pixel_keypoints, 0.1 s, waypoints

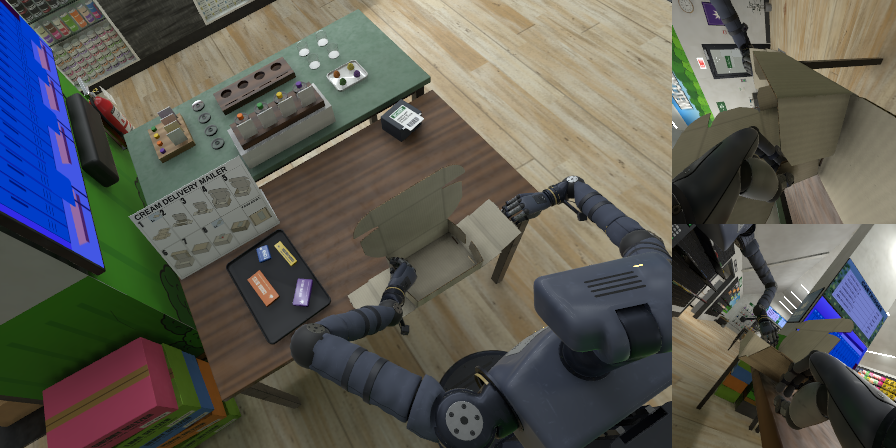R 573 0 1358, -55 59 59, -78 -9 -62, 4, tips 16 40 122, 21 59 124, 4 59 125, -13 60 122, -27 62 110. L 191 145 1323, -27 -30 92, -85 51 -8, 0, tips 14 -39 124, 21 -51 126, 4 -51 125, -13 -46 120, -28 -49 109. Base. Camera 2111, -19 -47 -86

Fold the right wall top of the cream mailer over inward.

R695451480669489485662488470t498483503i500512501m500512501r500511500l500511500 L573592505555571506561566506t505470485i498519491m501509496r500499501l500500500 B500500500
